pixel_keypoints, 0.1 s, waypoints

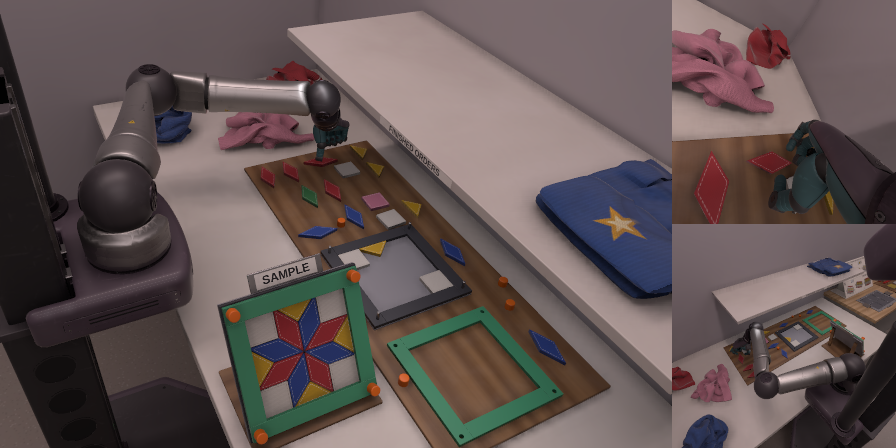R -32 -176 1475, -7 77 64, 22 -61 76, 24, tips 16 20 106, 16 73 108, 6 44 74, -10 40 66, -22 40 59. Base. Camera 851, 7 -77 -64

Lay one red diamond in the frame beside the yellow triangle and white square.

R488333509484402510486390506t501501500i501499500m500500500r500502499l500500500 B499500500
